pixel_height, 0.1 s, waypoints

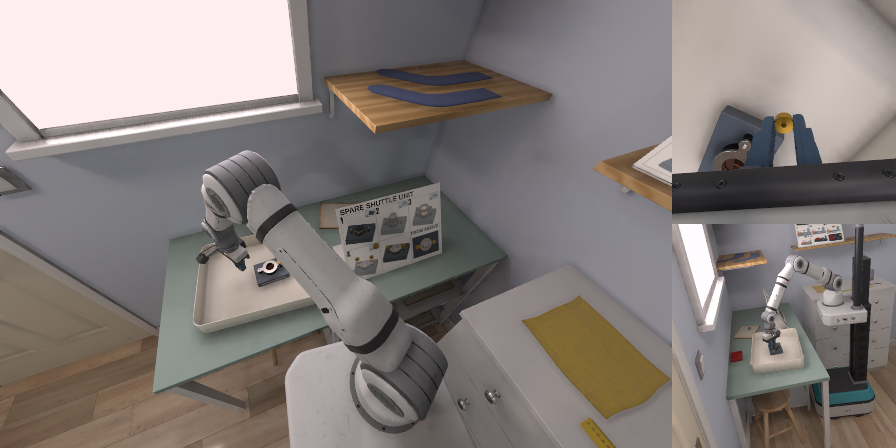R -350 748 469, -1 100 0, -82 -1 57, 18. Base. Head -14 48. Camera 828, 0 74 67, 100 0 0

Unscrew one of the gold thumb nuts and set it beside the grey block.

R241269048500559500495 B500500500 E500500
